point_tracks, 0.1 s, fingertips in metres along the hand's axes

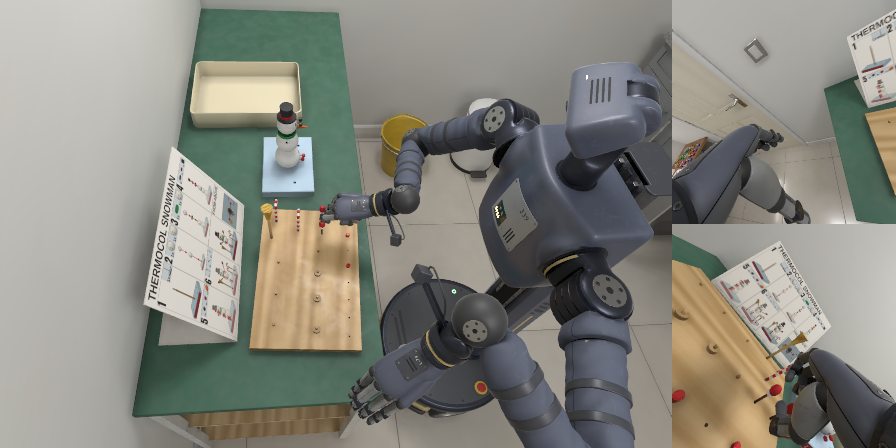R -7 -4 1183, -45 28 85, -89 -11 -44, 16, tips 17 25 106, 17 69 108, 6 43 74, -10 40 66, -21 39 60. L 83 263 721, -7 54 84, 87 -37 31, 96, tips 15 12 123, 21 -106 124, 4 -106 125, -13 -107 122, -28 -104 102. Base. Camera 1090, 7 -54 -84
0: (353.5, 208.3, 1.081)
1: (338.1, 222.4, 1.191)
2: (326.4, 221.0, 1.175)
3 thumb: (0.017, 0.025, 0.106)
4 index: (0.017, 0.069, 0.108)
5 middle: (0.006, 0.043, 0.074)
6 ring: (-0.010, 0.040, 0.066)
7 little: (-0.021, 0.039, 0.060)
10: (398.1, 359.9, 0.621)
11: (412.2, 362.7, 0.740)
12: (354.5, 396.1, 0.703)
13 thumb: (0.015, 0.012, 0.123)
14 index: (0.021, -0.106, 0.124)
15 middle: (0.004, -0.106, 0.125)
16 ring: (-0.013, -0.107, 0.122)
17 little: (-0.028, -0.104, 0.102)
base: (0.000, 0.000, 0.000)

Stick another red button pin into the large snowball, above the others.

0: (354.4, 219.9, 1.065)
1: (340.3, 230.1, 1.178)
2: (328.3, 230.9, 1.162)
3 thumb: (0.016, 0.024, 0.107)
4 index: (0.016, 0.069, 0.108)
5 middle: (0.006, 0.043, 0.075)
10: (398.2, 359.8, 0.620)
11: (412.2, 362.6, 0.740)
12: (354.5, 396.0, 0.703)
